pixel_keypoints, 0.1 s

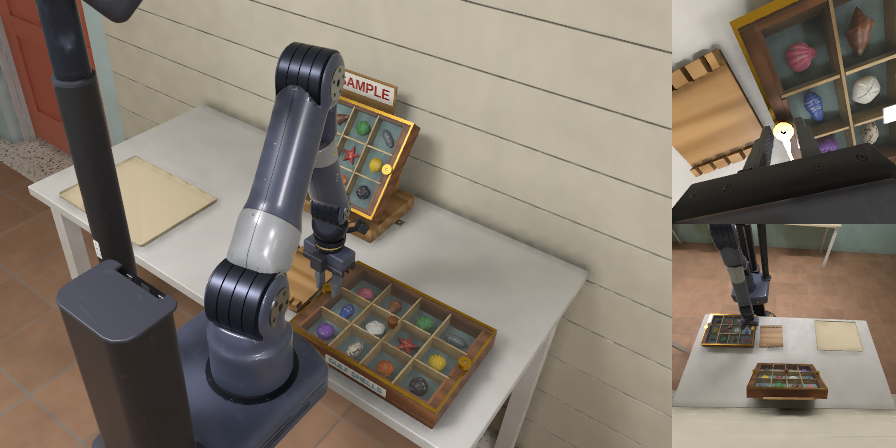R -18 141 1414, -3 80 61, 77 41 -50, 33. Base. Camera 1840, 3 -79 -61

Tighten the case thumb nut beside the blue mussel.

R492530500479589494502595507 B500500500
